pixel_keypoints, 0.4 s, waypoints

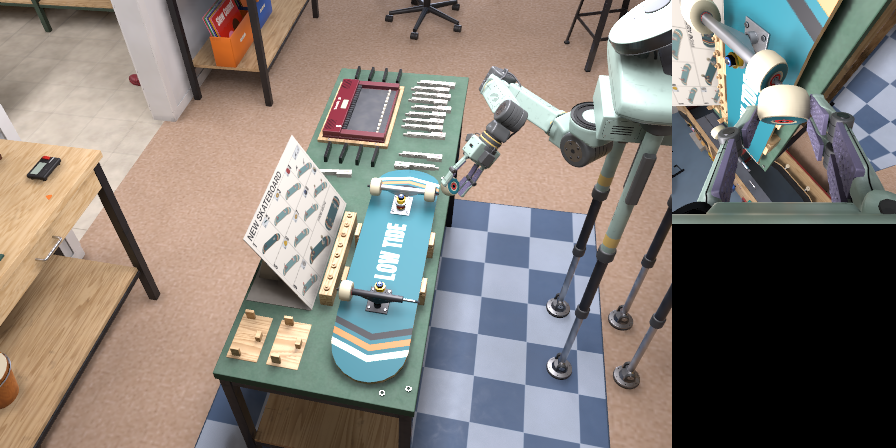R 344 -115 1731, -56 74 37, 79 33 52, 52. Base. Camera 1346, -7 -69 -72

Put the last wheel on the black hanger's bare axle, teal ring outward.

R638453439605500448614500449 B500500500
